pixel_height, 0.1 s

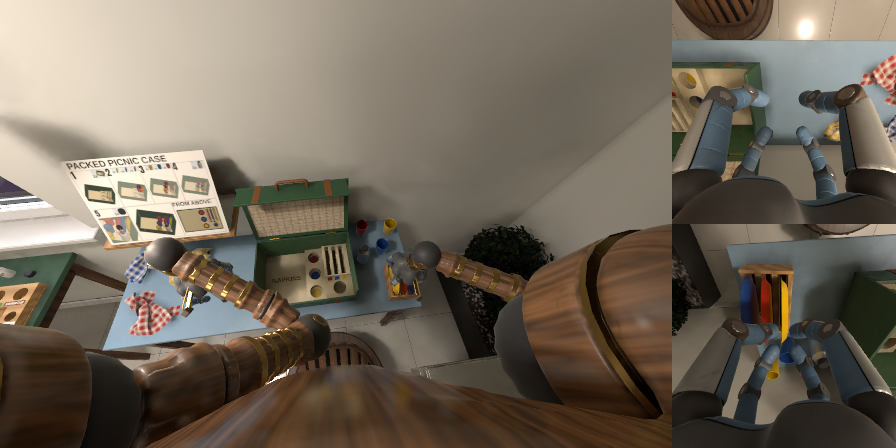R 261 881 328, -1 98 18, -76 -12 64, 29, tips 0 -24 179, 24 0 179, 0 24 179, -24 0 179. L -420 785 234, 0 100 0, -61 0 -79, 65, tips 0 42 179, 42 0 179, 0 -42 179, -42 0 179. Base. Camera 1083, 0 84 54, 100 0 0

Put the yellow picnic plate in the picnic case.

R399272200500500501501t500500500i500500500m500500500r500500500 L216287298500500500501t500500500i500500500m500500500r500500500 B500500500
